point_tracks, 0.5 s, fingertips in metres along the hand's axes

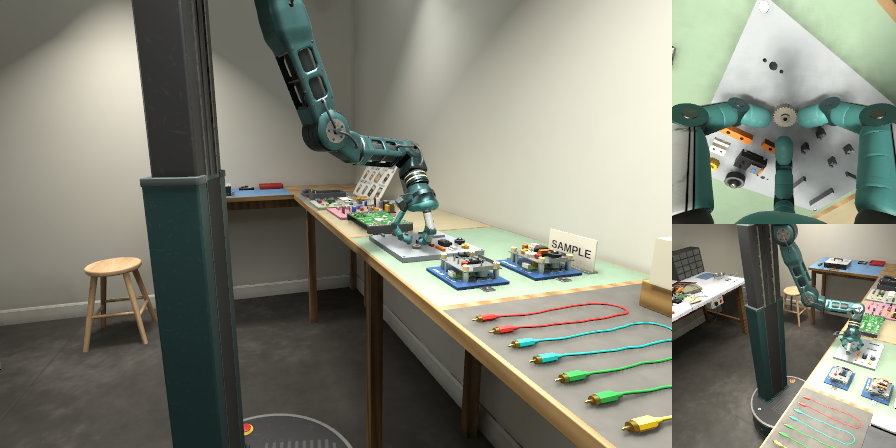R 218 52 1032, 1 98 20, -32 -19 93, 29, tips 0 -22 136, 20 11 137, -19 11 137. Base. Camera 277, -2 -98 -20
0: (418.0, 198.0, 1.007)
1: (421.5, 244.7, 1.009)
2: (412.1, 240.4, 1.054)
3 thumb: (0.000, -0.022, 0.136)
4 index: (0.020, 0.011, 0.137)
5 middle: (-0.019, 0.011, 0.137)
base: (0.000, 0.000, 0.000)

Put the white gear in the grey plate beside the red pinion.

0: (418.0, 197.3, 1.007)
1: (423.2, 243.8, 1.011)
2: (410.9, 240.0, 1.052)
5 middle: (-0.020, 0.011, 0.137)
